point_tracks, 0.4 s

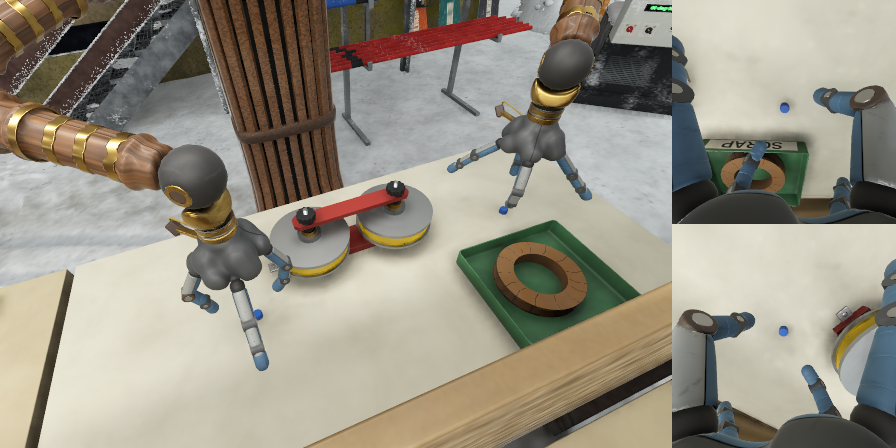R -167 133 633, 5 68 73, 94 -29 20, 103, tips 0 -67 179, 146 0 157, 0 55 179, -146 0 158. L 423 -90 796, 6 68 73, 40 -68 61, 102, tips 0 68 179, 145 0 158, 0 -54 179, -146 0 158. Base. Camera 627, -6 -68 -73
0: (229.2, 253.8, 0.546)
1: (214.7, 303.6, 0.621)
2: (278.5, 282.2, 0.645)
3: (0.000, -0.067, 0.179)
4: (0.146, 0.000, 0.157)
5: (0.000, 0.055, 0.179)
6: (-0.146, 0.000, 0.158)
10: (530.3, 142.5, 0.709)
11: (513.8, 170.5, 0.833)
12: (509.6, 202.1, 0.759)
13: (0.000, 0.068, 0.179)
14: (0.145, 0.000, 0.158)
15: (0.000, -0.054, 0.179)
16: (-0.146, 0.000, 0.158)
base: (0.000, 0.000, 0.000)

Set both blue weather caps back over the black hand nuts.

0: (234.2, 263.4, 0.566)
1: (229.1, 307.4, 0.644)
2: (272.4, 292.7, 0.662)
3: (0.000, -0.047, 0.179)
5: (0.000, 0.036, 0.165)
6: (-0.147, 0.000, 0.157)
10: (526.1, 152.7, 0.728)
11: (510.0, 183.1, 0.841)
12: (507.0, 205.1, 0.789)
13: (0.000, 0.047, 0.179)
14: (0.146, 0.000, 0.157)
15: (0.000, -0.035, 0.165)
16: (-0.146, 0.000, 0.157)
